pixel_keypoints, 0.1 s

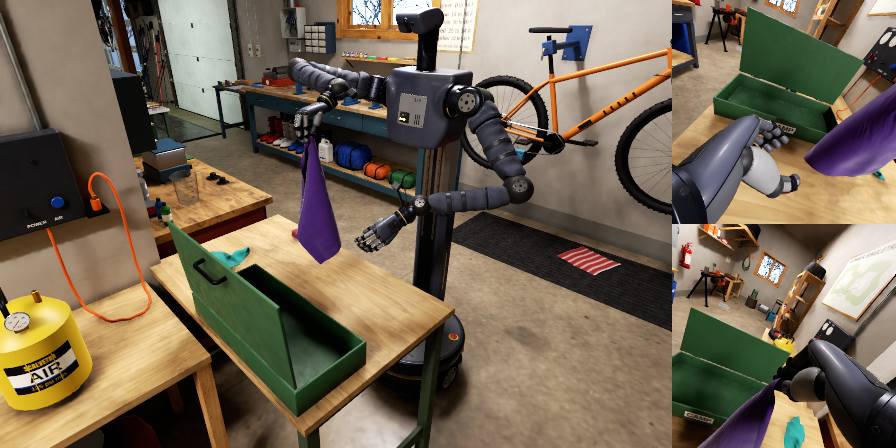R -96 -275 1316, -18 98 7, -75 -9 -65, 0, tips 15 42 125, 23 51 126, 4 50 125, -13 47 122, -28 49 109. L 91 42 1397, -71 34 62, 43 -49 76, 50, tips 15 -14 125, 21 -79 125, 4 -80 125, -13 -80 121, -28 -82 109. Base. Camera 926, -2 -89 -46

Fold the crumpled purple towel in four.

R476315493472372496467370498t504533483i496481491m501492496r500501500l500501500 L554496505529506506521524499t500500500i500500500m500501500r500499500l500500500 B500500500
